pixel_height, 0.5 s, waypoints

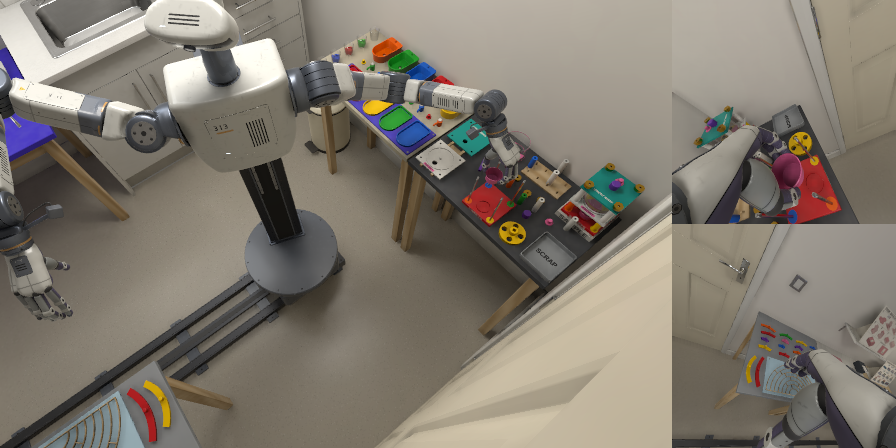R -673 872 312, 0 100 0, 30 0 -95, 96, tips 15 -12 123, 21 106 124, 4 106 125, -13 107 122, -28 104 102. L 426 1086 735, -9 99 -8, -70 -1 71, 41, tips 15 -19 124, 24 -75 125, 6 -75 125, -10 -41 57, -22 -41 52. Base. Camera 1276, -5 88 47, 100 6 0

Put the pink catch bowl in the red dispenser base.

R064288405500500500500 L488195087500500499486t501488498i499507499m500507498r501501500l501500500 B500500500
